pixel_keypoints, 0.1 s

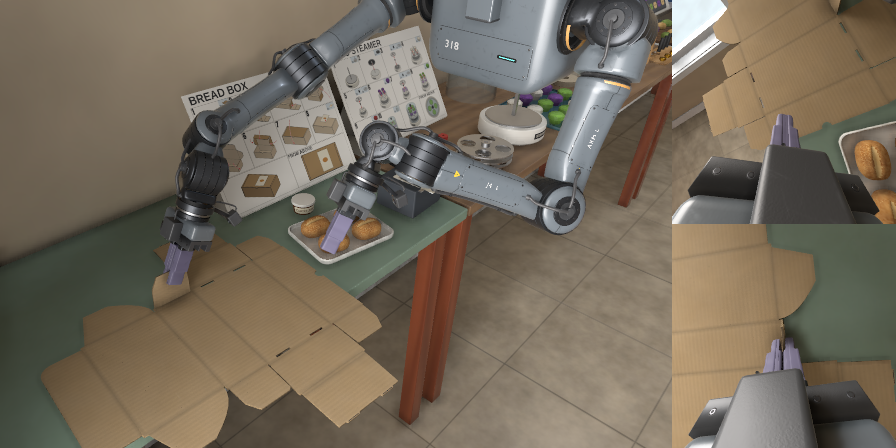R -306 98 1041, -34 92 21, -72 -40 57, 7. L -11 38 1020, -45 88 14, -18 -24 95, 0. Camera 1520, 1 -83 -56

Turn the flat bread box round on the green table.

R356489500347587490329565510 L522443500492527502494533497
